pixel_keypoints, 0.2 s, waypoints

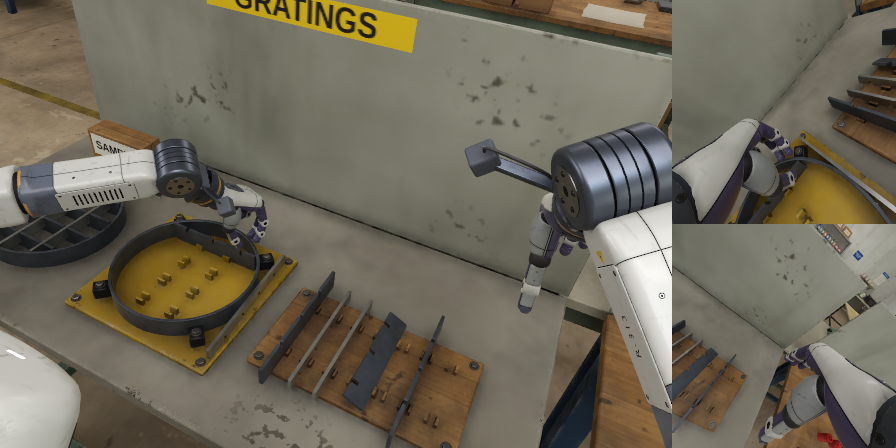R 235 54 594, -7 78 63, 45 -54 71, 96, tips 15 -12 123, 21 106 124, 4 106 125, -13 107 122, -28 104 102. L -171 27 961, -5 77 64, -72 42 -56, 19, tips 15 -30 124, 24 -64 125, 7 -64 125, -10 -40 66, -21 -39 60. Camera 734, 7 -78 -63

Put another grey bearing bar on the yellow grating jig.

R734441500 L428462472422546475441534472t500500500m500500500r500500500l500500500
